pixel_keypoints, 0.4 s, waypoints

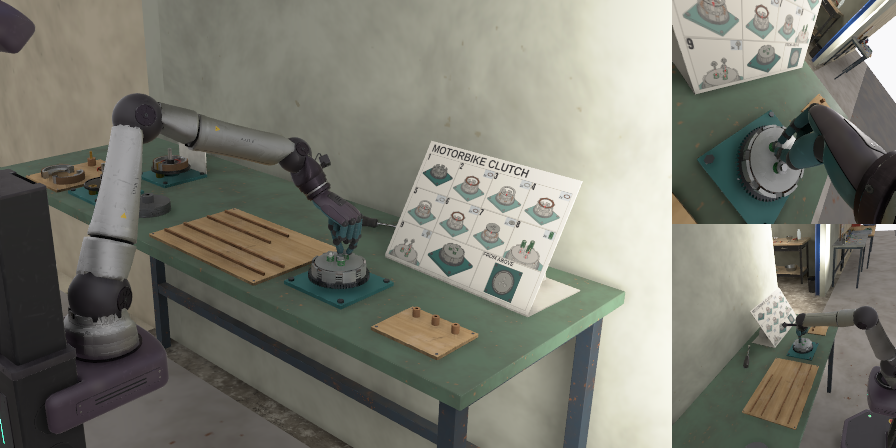R 20 54 1847, 0 93 36, 92 14 -37, 0, tips 14 37 125, 16 57 125, 7 44 65, -10 41 58, -22 41 52. Base. Camera 787, 0 -93 -36

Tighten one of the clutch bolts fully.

R508470502504544503511547502t502516495i502487495m500501497r499503498l500501499 B500500500
